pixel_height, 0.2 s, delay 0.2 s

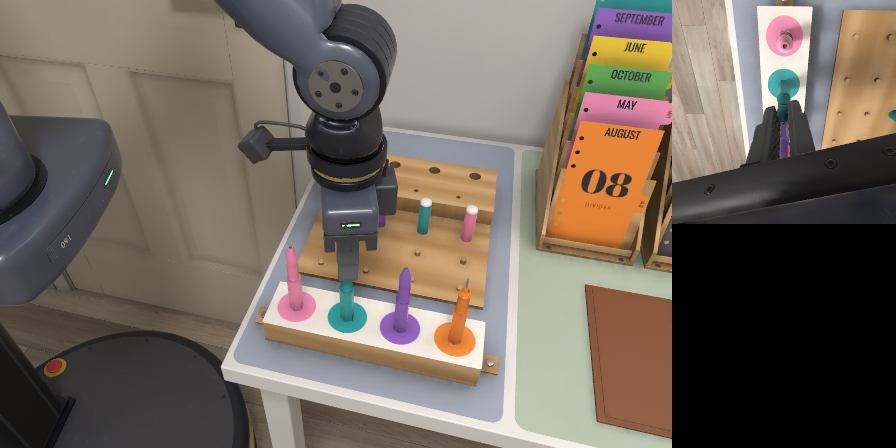R 6 414 381, 0 100 0, -4 0 100, 12. Base. Camera 537, -1 69 73, 100 2 0

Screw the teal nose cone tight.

R347261124500485500515 B500500500
